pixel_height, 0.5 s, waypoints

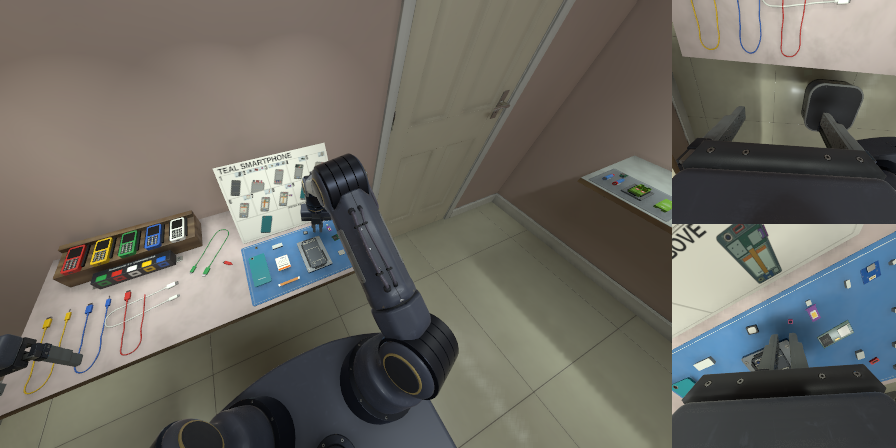R -73 698 562, -2 100 -1, 100 2 5, 14. L -571 511 55, 0 100 0, 92 0 40, 110. Base. Head -24 50. Camera 736, 0 77 64, 100 0 0

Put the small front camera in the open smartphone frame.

R319227028501509498500 L034374225 B500500500
